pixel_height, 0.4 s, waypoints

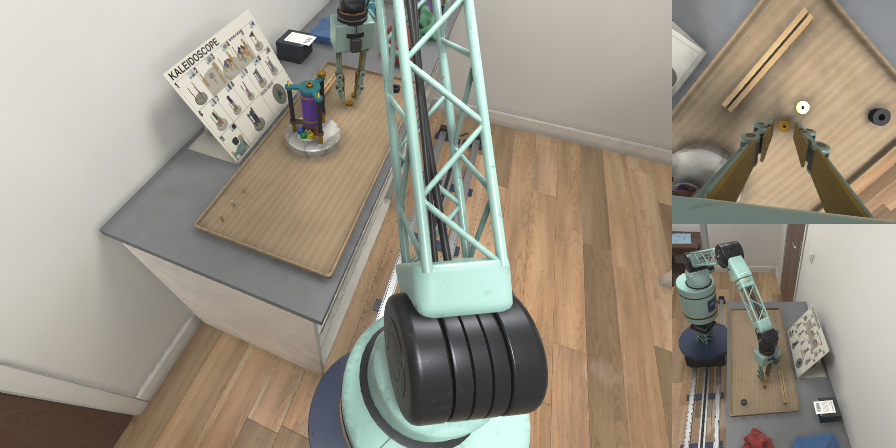R 48 663 1034, 0 100 0, 98 0 22, 40. Base. Camera 718, 0 82 58, 100 0 0

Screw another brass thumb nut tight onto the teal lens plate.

R349097035 B500500500
